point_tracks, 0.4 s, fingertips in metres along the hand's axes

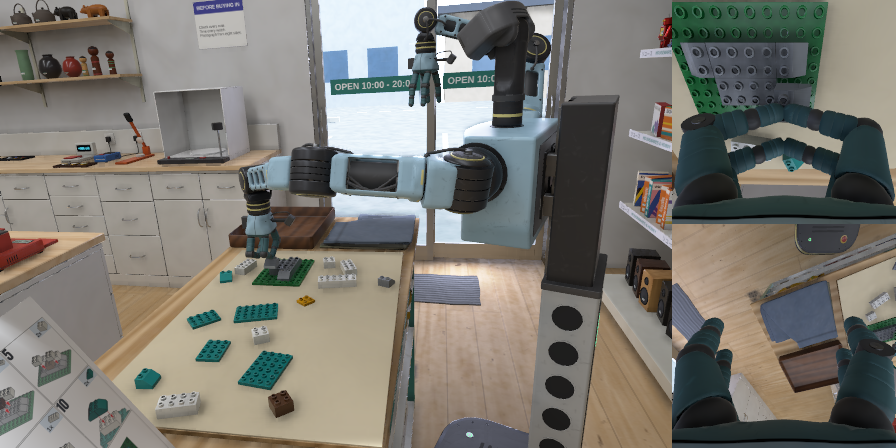R 270 -373 1378, 6 95 31, -53 29 -80, 112, tips 19 -66 131, 19 66 131, -19 66 131, -19 -66 131. L -184 97 1198, 7 95 32, -21 32 -92, 0, tips 19 6 109, 19 -7 109, -19 -5 108, -19 6 108. Base. Camera 518, -6 -95 -31
0: (424.6, 57.0, 1.341)
1: (432.4, 97.6, 1.431)
2: (416.0, 101.0, 1.326)
3 thumb: (0.019, -0.066, 0.131)
4 index: (0.019, 0.066, 0.131)
5 middle: (-0.019, 0.066, 0.131)
6 ring: (-0.019, -0.066, 0.131)
10: (259.1, 216.4, 1.160)
11: (263.3, 261.5, 1.189)
12: (266.0, 258.5, 1.207)
13 thumb: (0.019, 0.006, 0.109)
14 index: (0.019, -0.007, 0.109)
15 middle: (-0.019, -0.005, 0.108)
16 ring: (-0.019, 0.006, 0.108)
base: (0.000, 0.000, 0.000)

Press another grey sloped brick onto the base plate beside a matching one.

0: (424.6, 57.0, 1.341)
1: (432.4, 97.6, 1.431)
2: (416.1, 101.0, 1.326)
10: (259.5, 217.6, 1.161)
11: (263.6, 262.6, 1.190)
12: (266.3, 259.6, 1.209)
13 thumb: (0.019, 0.001, 0.106)
14 index: (0.019, 0.002, 0.102)
15 middle: (-0.019, 0.001, 0.103)
16 ring: (-0.019, -0.001, 0.103)
